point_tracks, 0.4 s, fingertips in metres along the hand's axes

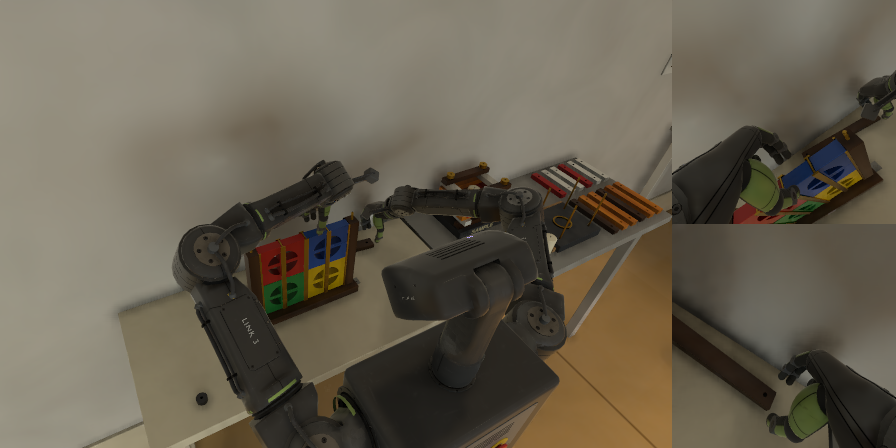R 111 25 1378, -6 75 66, -43 -61 66, 49, tips 15 15 124, 24 79 125, 6 79 125, -10 40 67, -22 39 60. L -51 -3 1064, -5 75 66, 46 61 -65, 37, tips 15 -20 124, 24 -73 125, 6 -73 126, -10 -40 66, -21 -39 60. Base. Camera 1736, 5 -75 -66
0: (375.8, 200.6, 1.299)
1: (376.6, 238.4, 1.355)
2: (365.7, 224.3, 1.401)
3 thumb: (0.015, 0.015, 0.124)
4 index: (0.024, 0.079, 0.125)
5 middle: (0.006, 0.079, 0.125)
6 ring: (-0.010, 0.040, 0.067)
7 little: (-0.022, 0.039, 0.060)
10: (314.9, 180.6, 0.984)
11: (318.9, 229.2, 1.045)
12: (308.6, 214.5, 1.082)
13 thumb: (0.015, -0.020, 0.124)
14 index: (0.024, -0.073, 0.125)
15 middle: (0.006, -0.073, 0.126)
16 ring: (-0.010, -0.040, 0.066)
17 little: (-0.021, -0.039, 0.060)
base: (0.000, 0.000, 0.000)

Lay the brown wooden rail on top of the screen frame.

0: (373.9, 201.4, 1.303)
1: (374.4, 239.1, 1.359)
2: (364.5, 224.9, 1.405)
7 little: (-0.021, 0.039, 0.060)
10: (315.0, 180.6, 0.984)
11: (319.0, 229.1, 1.045)
12: (308.7, 214.5, 1.082)
14 index: (0.024, -0.072, 0.125)
